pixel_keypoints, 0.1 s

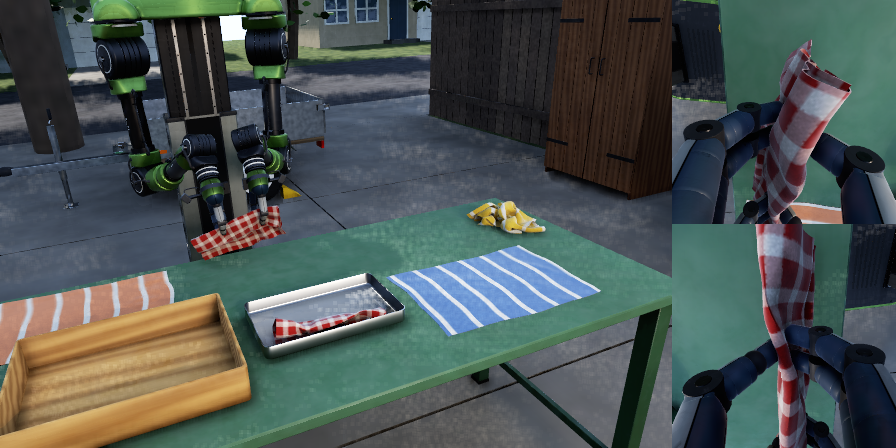R -321 14 1429, 14 89 43, -35 -37 86, 0, tips 0 -8 144, 12 9 146, -12 9 146. L -215 -12 1467, 4 91 41, 38 36 -85, 0, tips 0 6 143, 12 -7 145, -12 -9 146. Base. Camera 673, -5 -92 -39

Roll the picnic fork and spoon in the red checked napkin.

R376448500387509497386503503t500500500i500499499m500500499 L421434500426495497425489502t500497499i500503499m500504498 B503502500
